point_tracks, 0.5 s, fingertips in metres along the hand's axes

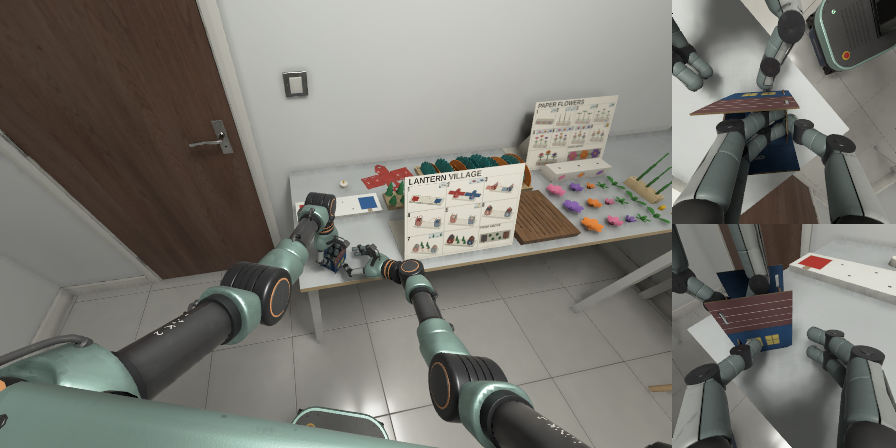R 51 117 880, -68 -11 72, 63 -60 50, 50, tips 0 -34 146, 12 33 147, -12 33 146. L -23 120 859, 8 72 69, -60 59 -55, 0, tips 0 7 144, 12 -5 146, -12 -4 146. Base. Camera 795, 0 -64 -77
0: (378.2, 265.5, 0.793)
1: (343.6, 264.4, 0.862)
2: (355.9, 250.7, 0.897)
3 thumb: (0.000, -0.034, 0.146)
4 index: (0.012, 0.033, 0.147)
5 middle: (-0.012, 0.033, 0.146)
10: (324.4, 234.1, 0.777)
11: (326.4, 261.2, 0.854)
12: (330.0, 257.2, 0.865)
13 thumb: (0.000, 0.007, 0.144)
14 index: (0.012, -0.005, 0.146)
15 middle: (-0.012, -0.004, 0.146)
base: (0.000, 0.000, 0.000)

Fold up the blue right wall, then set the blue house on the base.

0: (380.7, 266.7, 0.790)
1: (345.7, 265.6, 0.859)
2: (358.2, 251.7, 0.895)
4 index: (0.012, 0.032, 0.147)
5 middle: (-0.012, 0.032, 0.146)
10: (324.6, 234.4, 0.777)
11: (326.5, 261.4, 0.854)
12: (330.2, 257.4, 0.865)
13 thumb: (0.000, -0.006, 0.137)
14 index: (0.012, 0.008, 0.139)
15 middle: (-0.012, 0.004, 0.142)
